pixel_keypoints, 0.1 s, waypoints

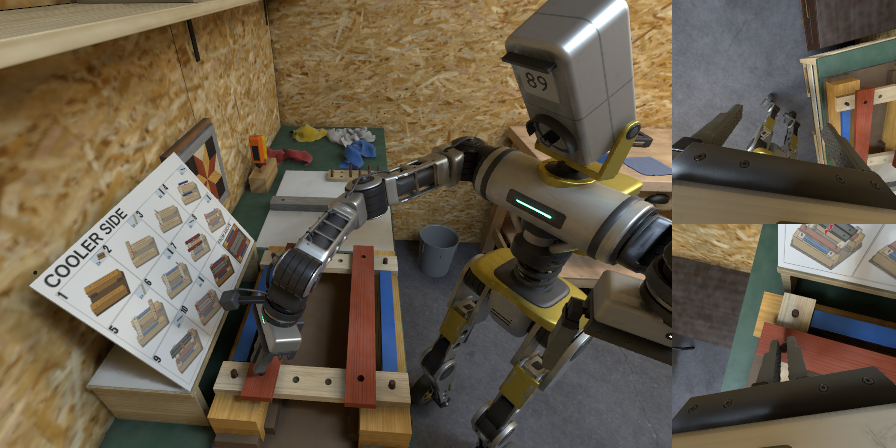R -138 247 604, -38 83 42, -39 -55 74, 11. L 293 166 352, 2 80 60, -86 -30 42, 110. Base. Camera 737, -1 -80 -60

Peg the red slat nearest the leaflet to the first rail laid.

R443635507425713513422699500 L845624502 B500500500
